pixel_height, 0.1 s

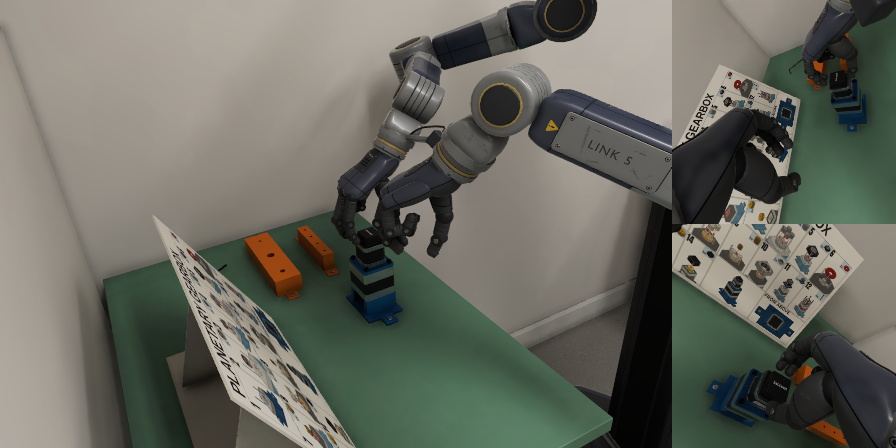R 15 450 805, 0 100 0, -91 0 -41, 40, tips 15 19 125, 24 74 126, 7 74 125, -10 40 66, -22 40 58. L 75 371 617, 0 100 0, 88 0 -48, 30, tips 15 -24 124, 24 -70 125, 6 -69 125, -10 -40 66, -21 -40 60. Base. Camera 607, -4 47 88, 100 9 0

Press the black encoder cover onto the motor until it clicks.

R367227163500500500504t500498499i500502499m500502500r500500500l500500501 L415243236500500500499t500500500i500500500m500500500l499500499 B500500500
